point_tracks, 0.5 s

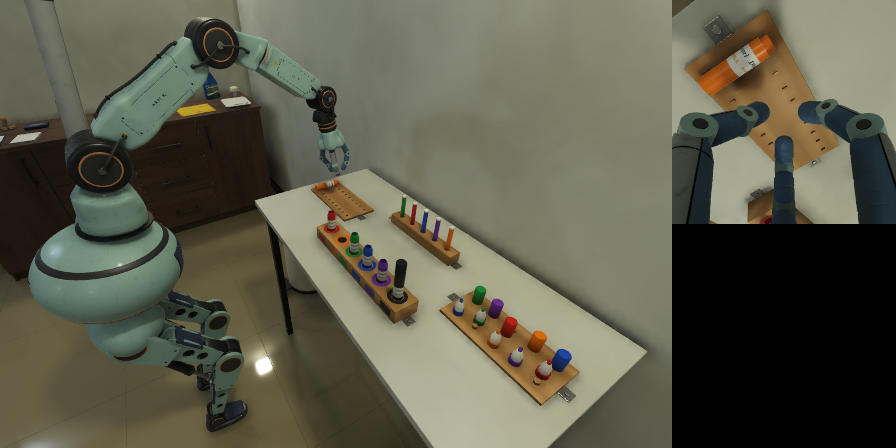R 4 -198 1152, 20 77 60, 85 17 -50, 30, tips 0 -23 147, 20 11 147, -20 11 147. Base. Camera 609, -2 -82 -58
0: (329.1, 136.5, 1.080)
1: (330.4, 167.2, 1.164)
2: (342.2, 168.4, 1.139)
3: (0.000, -0.023, 0.147)
4: (0.020, 0.011, 0.147)
5: (-0.020, 0.011, 0.147)
base: (0.000, 0.000, 0.000)

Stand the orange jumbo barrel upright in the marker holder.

0: (333.5, 142.5, 1.153)
1: (328.5, 171.4, 1.233)
2: (339.9, 174.2, 1.212)
5: (-0.020, 0.012, 0.147)
